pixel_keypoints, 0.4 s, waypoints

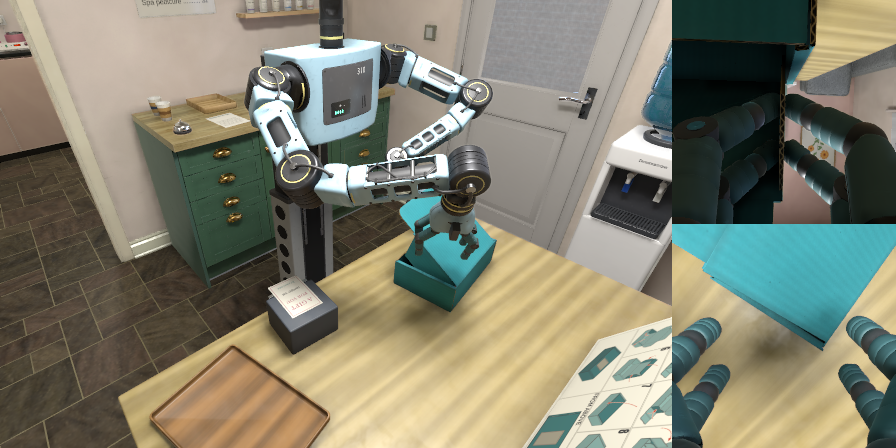R 229 47 802, 2 62 79, 99 9 -9, 80, tips 18 -48 131, 19 48 131, -19 48 131, -19 -48 131. L 329 -35 1030, 69 67 -26, 64 -41 65, 0, tips 18 5 130, 19 -7 130, -19 -8 131, -19 5 131. Base. Camera 663, -1 -83 -55

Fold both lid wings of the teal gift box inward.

R638504501605514534645550510t500500500i500500500m500500500r500500499 L584439500618478500615482500t500480488i500530480m500532476r500470479 B500500500
